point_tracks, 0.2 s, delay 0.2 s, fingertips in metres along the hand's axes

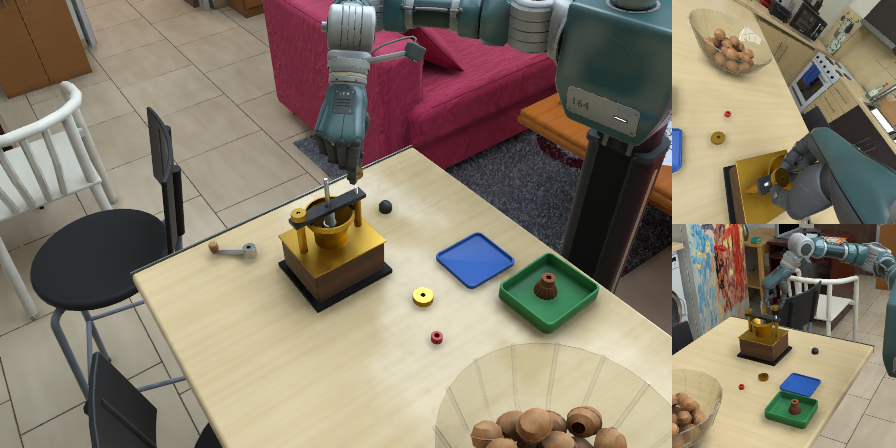R 31 -88 977, 8 73 68, -21 68 -71, 9, tips 15 30 124, 15 64 125, 6 45 63, -10 42 56, -22 42 51. Camera 796, -7 -74 -67
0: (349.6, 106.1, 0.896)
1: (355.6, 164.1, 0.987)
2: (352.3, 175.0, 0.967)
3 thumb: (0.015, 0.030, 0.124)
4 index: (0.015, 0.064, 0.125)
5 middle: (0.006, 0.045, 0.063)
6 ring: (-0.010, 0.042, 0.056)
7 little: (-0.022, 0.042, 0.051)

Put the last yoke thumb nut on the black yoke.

0: (349.9, 108.3, 0.899)
1: (355.4, 167.7, 0.987)
2: (353.1, 175.1, 0.973)
3 thumb: (0.016, 0.039, 0.121)
4 index: (0.017, 0.055, 0.123)
6 ring: (-0.011, 0.043, 0.056)
7 little: (-0.021, 0.042, 0.051)
